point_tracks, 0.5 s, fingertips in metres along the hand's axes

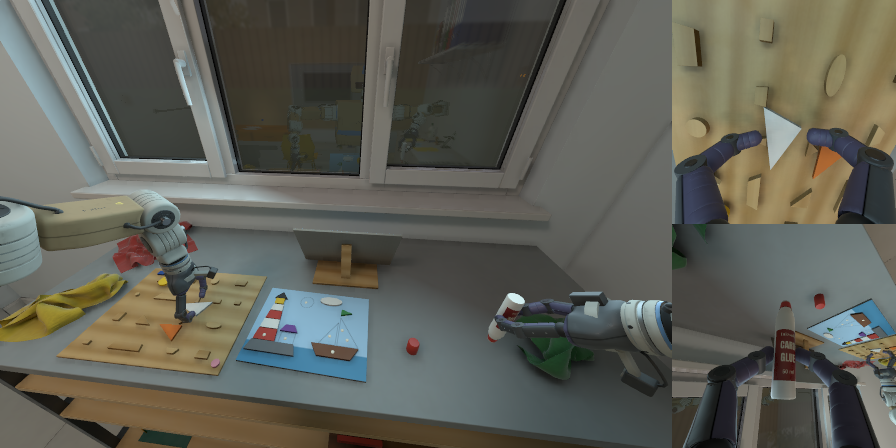R 313 165 404, -34 28 90, -88 25 -41, 19, tips 0 -18 146, 0 18 146. L -383 229 624, 1 85 53, 9 52 -85, 46, tips 0 32 130, 0 -31 131. Base. Head 14 31. Camera 545, 0 -85 -52
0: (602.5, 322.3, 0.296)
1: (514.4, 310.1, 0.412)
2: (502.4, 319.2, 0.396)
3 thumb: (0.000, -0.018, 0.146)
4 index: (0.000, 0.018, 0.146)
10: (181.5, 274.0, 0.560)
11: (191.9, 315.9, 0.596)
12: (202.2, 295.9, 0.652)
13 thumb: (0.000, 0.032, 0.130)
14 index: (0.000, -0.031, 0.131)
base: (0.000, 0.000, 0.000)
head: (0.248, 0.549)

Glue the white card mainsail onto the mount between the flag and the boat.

0: (602.7, 322.3, 0.296)
1: (512.2, 311.8, 0.408)
2: (504.9, 317.3, 0.398)
3 thumb: (0.000, 0.004, 0.137)
4 index: (0.000, -0.013, 0.130)
10: (183.8, 278.0, 0.568)
11: (194.1, 319.1, 0.604)
12: (204.0, 299.0, 0.660)
14 index: (0.000, -0.030, 0.131)
